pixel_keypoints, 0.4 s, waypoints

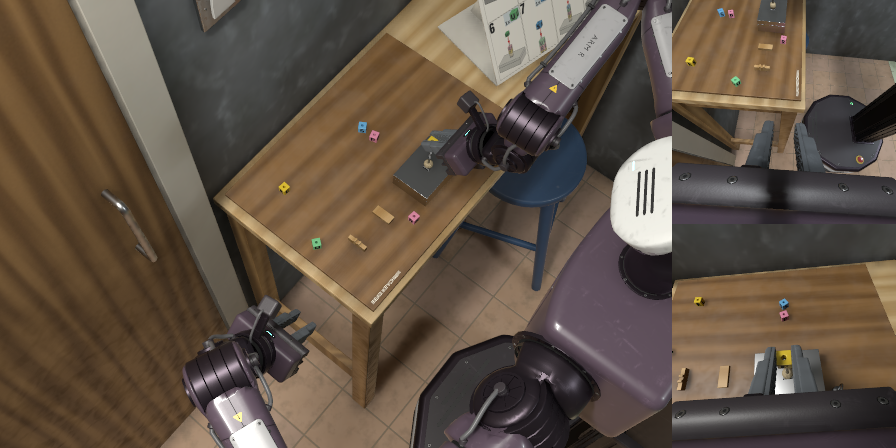R 174 -148 1410, -54 -13 83, 64 -70 31, 16. L -56 156 1241, 47 -20 86, 76 58 -28, 22. Base. Camera 1361, -2 -42 -91

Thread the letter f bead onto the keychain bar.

R638400532589402530598387529 L422685500474659500454634500 B500500500
